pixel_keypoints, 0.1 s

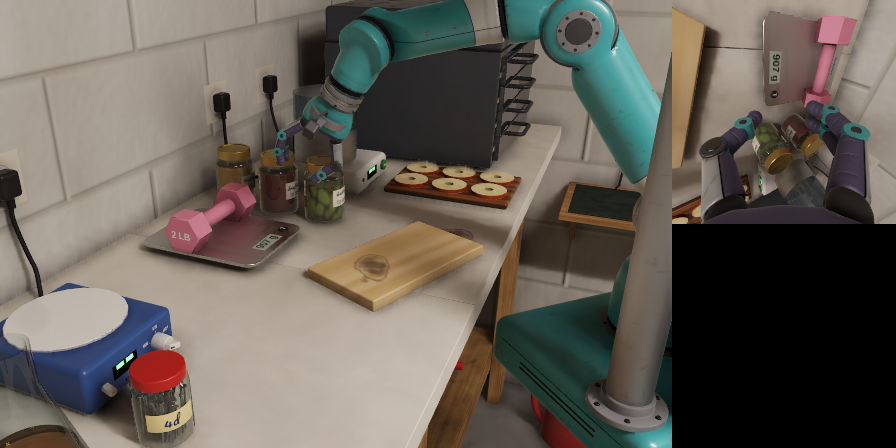R -55 -89 1005, -46 71 54, -84 -55 1, 45, tips 0 -30 122, 10 29 123, -10 29 123. Camera 1372, -1 -92 -40

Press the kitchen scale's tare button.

R483345543464447540431409542t500500500i500500500m500500500
